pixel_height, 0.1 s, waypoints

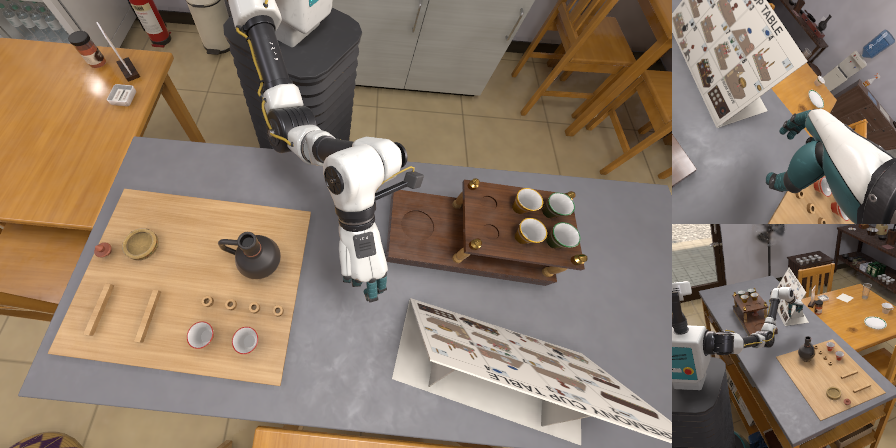R 75 591 162, 0 100 0, 25 0 -97, 65, tips 15 7 124, 24 87 126, 6 87 125, -10 40 66, -21 39 60. Base. Camera 791, 2 91 40, 100 -3 0

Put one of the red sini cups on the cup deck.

R360269202500499500501t500500500i500500500m500500500r500500500l500500499 B467476500
